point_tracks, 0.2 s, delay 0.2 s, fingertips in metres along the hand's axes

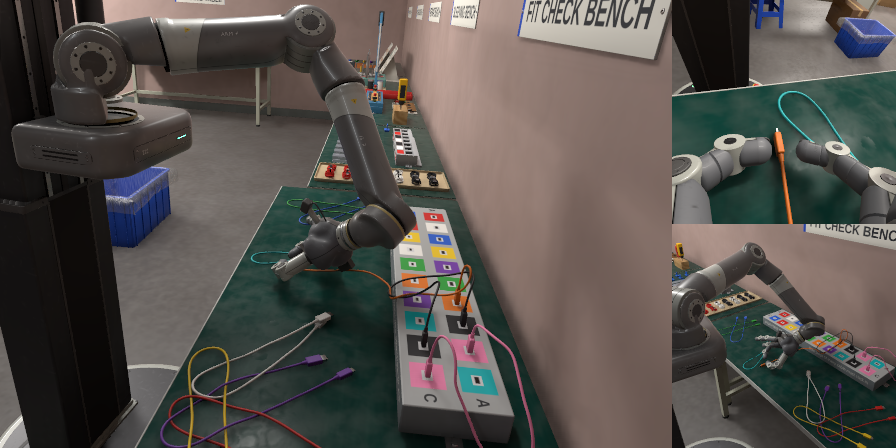R -107 78 1079, -72 30 62, 45 -47 76, 22, tips 0 -24 157, 30 125 157, 0 21 160, -30 125 157. Base. Camera 1280, 6 -92 -39
0: (324.9, 243.8, 1.005)
1: (280.2, 264.4, 1.063)
2: (290.4, 254.2, 1.095)
3 thumb: (0.000, -0.024, 0.157)
4 index: (0.030, 0.125, 0.157)
5 middle: (0.000, 0.021, 0.160)
6 ring: (-0.030, 0.125, 0.157)
base: (0.000, 0.000, 0.000)

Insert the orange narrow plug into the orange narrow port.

0: (322.0, 249.6, 1.014)
1: (278.2, 270.2, 1.073)
2: (288.4, 260.0, 1.104)
4 index: (0.030, 0.125, 0.156)
